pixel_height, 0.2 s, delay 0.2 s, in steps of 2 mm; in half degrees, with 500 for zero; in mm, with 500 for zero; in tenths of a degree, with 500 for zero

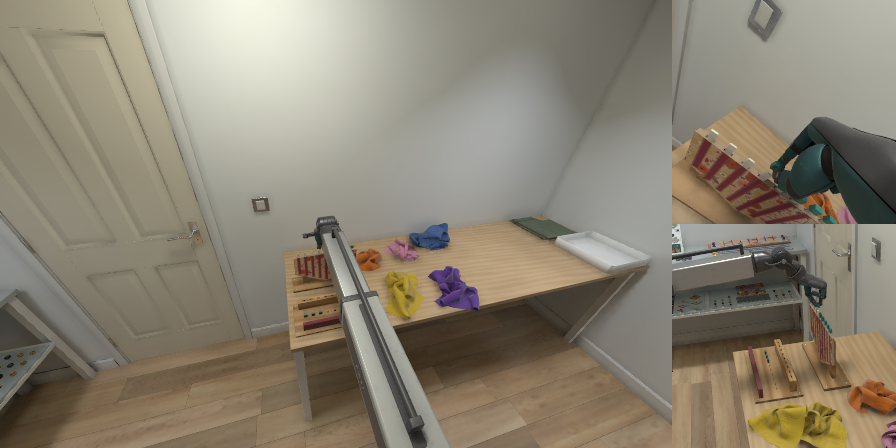R -80 647 871, -1 100 7, -24 -7 97, 0, tips 15 42 122, 16 59 122, 7 33 71, -7 29 64, -17 31 56. Base. Camera 1694, 0 51 86, 100 0 0

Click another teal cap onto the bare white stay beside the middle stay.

R319246520500502500500t503514494i502489496m500500499r500500499l500500501 B500500500
